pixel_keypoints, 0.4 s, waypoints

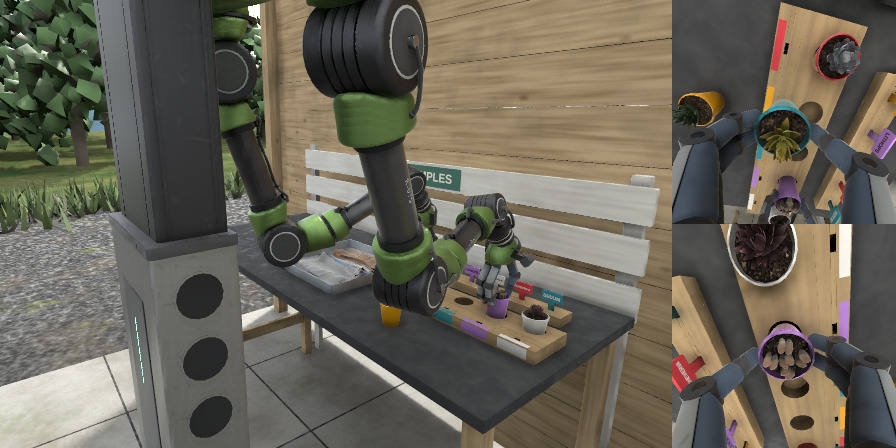R 397 176 1062, 1 97 25, -86 14 -50, 49, tips 0 -32 145, 12 34 147, -12 34 147. L 229 94 1177, 1 97 26, 72 -19 67, 49, tips 0 33 145, 12 -32 146, -12 -33 146. Base. Camera 1320, -1 -97 -25

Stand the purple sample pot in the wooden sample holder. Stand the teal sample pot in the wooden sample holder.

R664543502667608499653615506t500507498i500495499m500494499 L584486500588547496577554504t500493498i500505499m500506499 B500500500
